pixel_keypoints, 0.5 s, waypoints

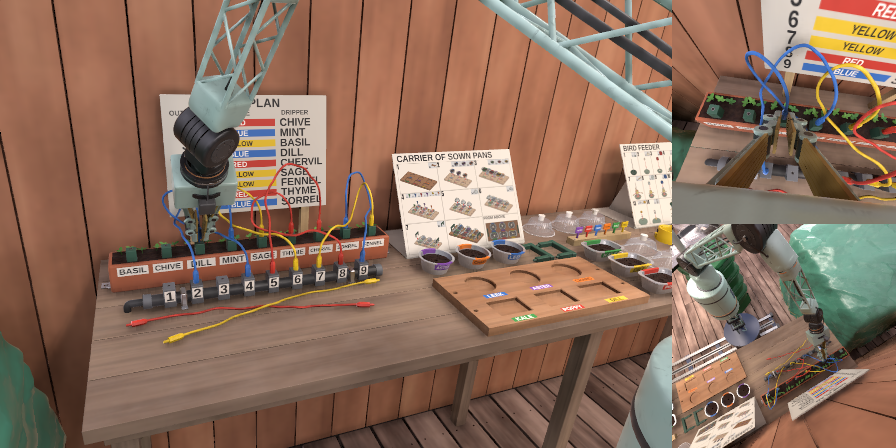R -317 16 1125, -27 51 82, 93 -9 36, 11. Base. Camera 602, 6 -92 -38

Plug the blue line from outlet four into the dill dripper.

R366480507360521508369520505 B500500500
